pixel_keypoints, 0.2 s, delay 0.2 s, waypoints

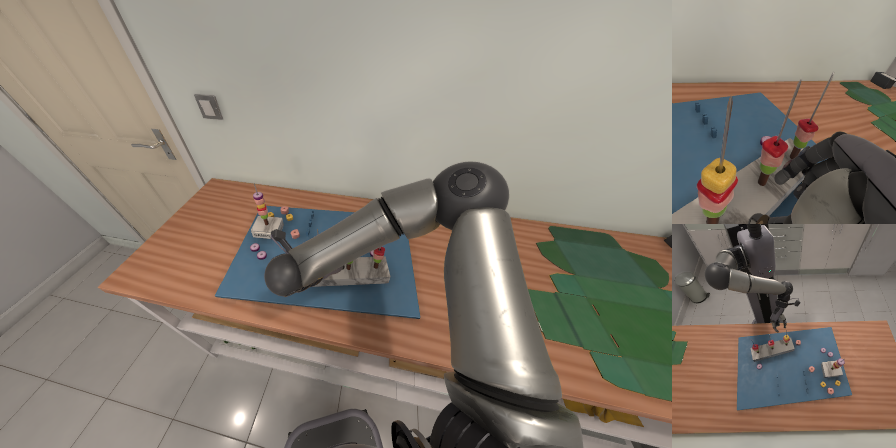R -28 98 572, -17 27 95, 94 -25 24, 19, tips 13 17 104, 13 61 105, 5 36 62, -8 33 56. Base. Camera 636, 0 -70 -72

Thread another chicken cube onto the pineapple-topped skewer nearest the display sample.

R497546500480560499497551502t500500500i499501500m500500500r500500500 B500505511
